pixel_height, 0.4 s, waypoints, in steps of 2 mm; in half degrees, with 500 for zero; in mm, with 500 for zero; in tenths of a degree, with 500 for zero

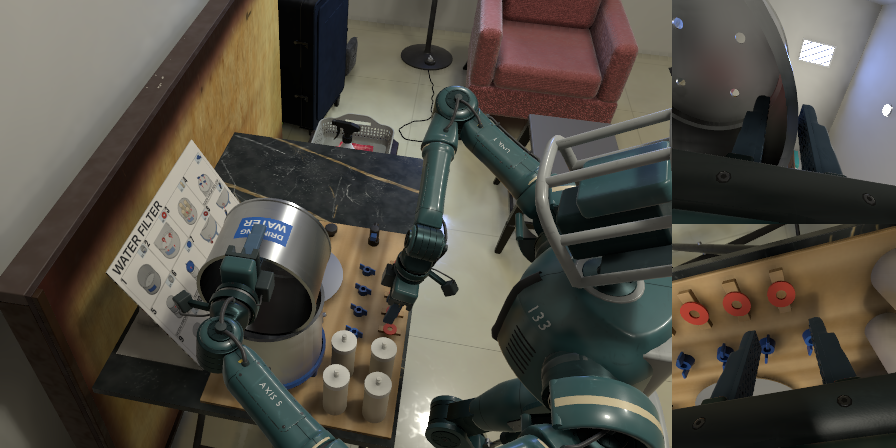R 148 998 805, -21 98 3, -18 0 -98, 44. L -102 691 694, 17 0 99, 0 -100 0, 26. Base. Camera 1836, 2 69 73, 100 -3 0

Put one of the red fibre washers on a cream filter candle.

R390319401501500500500 L252260571501499503503 B500500500
